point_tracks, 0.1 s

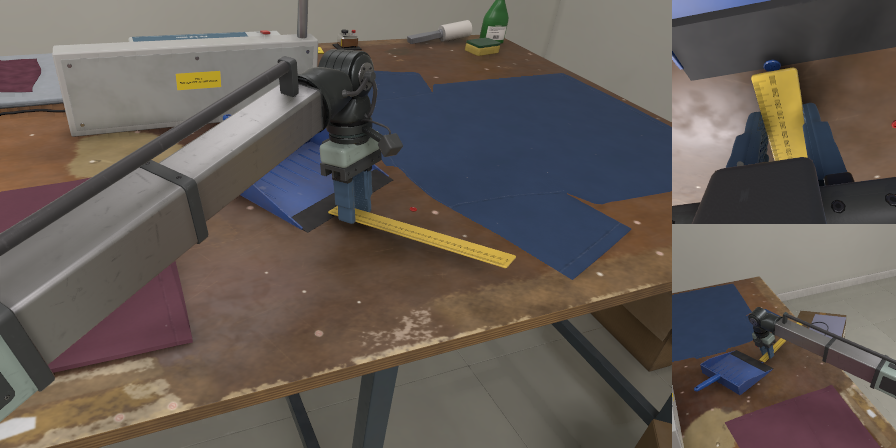R 31 -24 894, 8 88 48, 62 -41 66, 33. Camera 522, 6 -82 -57
0: (349.2, 138.3, 0.836)
1: (343.9, 214.7, 0.876)
2: (363.3, 201.9, 0.911)

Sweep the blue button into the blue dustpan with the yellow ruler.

0: (347.0, 136.3, 0.837)
1: (348.1, 208.7, 0.888)
2: (355.5, 203.8, 0.901)
